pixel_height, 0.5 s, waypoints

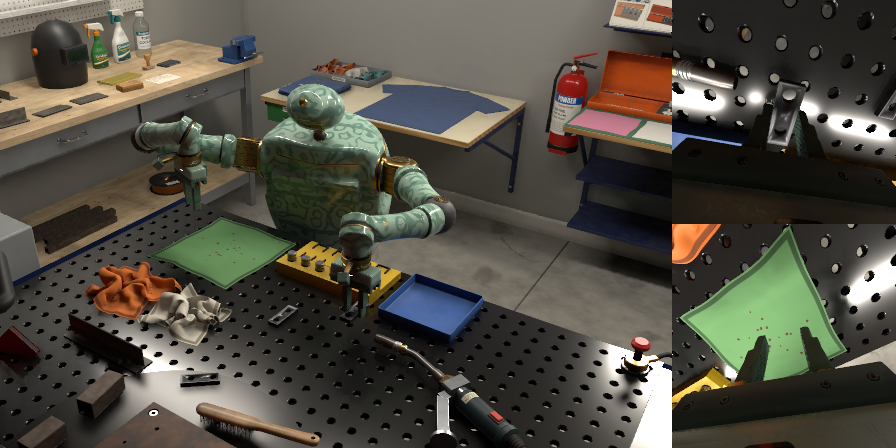R -396 876 1781, 0 100 0, -58 0 81, 42. L 54 955 1377, 0 100 -1, -83 0 56, 29. Base. Camera 1026, 0 47 88, 100 -1 0

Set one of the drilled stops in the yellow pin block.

R192202151500500500500 L368265097501500500486 B500500500
